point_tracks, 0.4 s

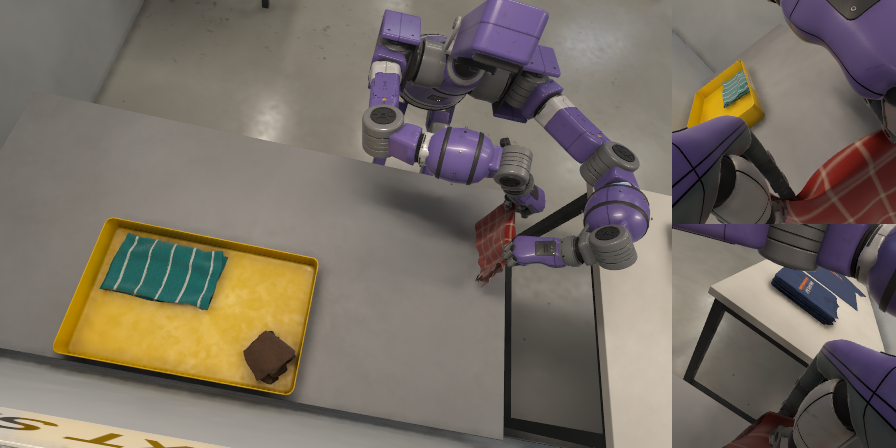R 448 -42 1015, -12 36 93, 98 20 5, 0, tips 14 40 123, 16 54 124, 7 45 63, -10 43 56. L 423 80 963, -11 35 93, 98 20 4, 0, tips 6 -46 121, 17 -55 125, 7 -45 63, -11 -43 56. Base. Camera 1882, 12 -36 -93
0: (538.1, 185.9, 0.904)
1: (506.4, 205.9, 1.014)
2: (513.8, 207.5, 1.015)
3: (0.014, 0.040, 0.123)
4: (0.016, 0.054, 0.124)
5: (0.007, 0.045, 0.063)
6: (-0.010, 0.043, 0.056)
10: (538.4, 240.5, 0.851)
11: (513.3, 256.8, 0.963)
12: (505.4, 255.2, 0.962)
13: (0.006, -0.046, 0.121)
14: (0.017, -0.055, 0.125)
15: (0.007, -0.045, 0.063)
16: (-0.011, -0.043, 0.056)
base: (0.000, 0.000, 0.000)

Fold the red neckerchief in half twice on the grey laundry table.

0: (497.2, 187.3, 0.936)
1: (471.3, 206.5, 1.047)
2: (478.7, 208.0, 1.048)
3: (0.018, 0.060, 0.115)
4: (0.020, 0.036, 0.116)
5: (0.007, 0.044, 0.063)
6: (-0.010, 0.042, 0.056)
10: (496.4, 240.5, 0.885)
11: (476.8, 256.5, 0.996)
12: (469.1, 255.0, 0.995)
13: (0.017, -0.062, 0.115)
14: (0.020, -0.034, 0.115)
